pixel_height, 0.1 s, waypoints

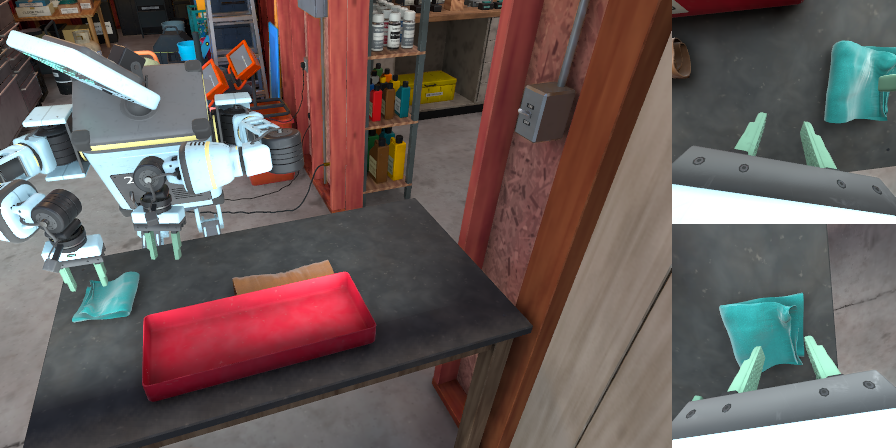R -583 712 796, -3 100 6, -96 -1 -27, 57. L -427 699 888, 0 99 -17, -100 0 2, 49. Base. Camera 782, 0 57 82, 100 0 0

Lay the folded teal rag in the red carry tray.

R088277071493500497500 L196250086513609493520 B500500500
